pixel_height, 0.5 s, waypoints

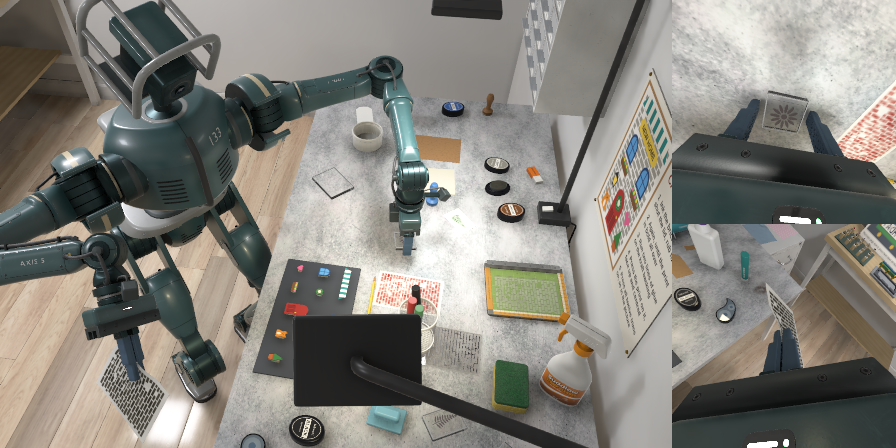R -347 862 469, 25 63 -74, -63 -47 -62, 0. L 154 1073 942, 0 100 -1, 1 -1 -100, 66. Base. Camera 1086, -1 73 68, 100 2 0

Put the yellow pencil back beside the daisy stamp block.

R135371224500500500501 L404232047500510500462 B500500500
